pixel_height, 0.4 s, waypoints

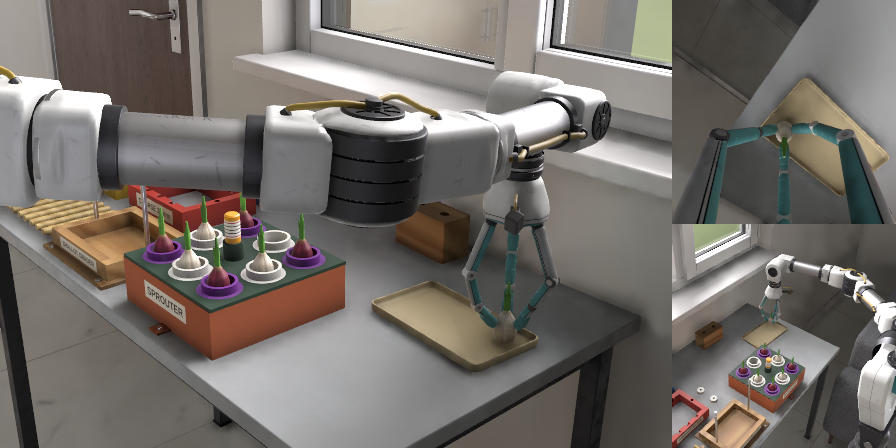R 231 564 1045, 1 100 0, -74 0 68, 24, tips 0 -18 200, 17 10 199, -15 9 200. Base. Camera 605, 0 38 92, 100 0 0

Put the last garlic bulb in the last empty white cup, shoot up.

R506312047500500500484t500505498i494497498m507496497 B500500500
